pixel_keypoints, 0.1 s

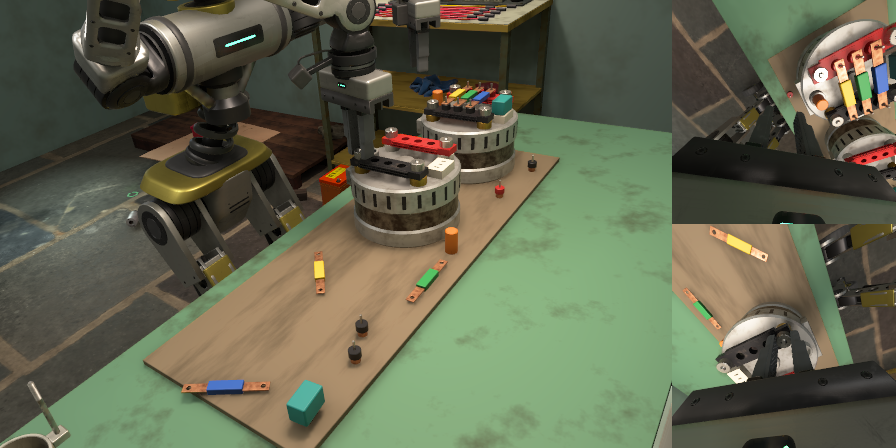R 38 -118 862, 11 85 52, -63 -35 69, 19. L 162 -314 1080, 10 85 51, 21 48 -85, 29. Base. Camera 1338, -10 -85 -52

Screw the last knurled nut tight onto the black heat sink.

R517271499530388502516381497 L580161500586263498576253502
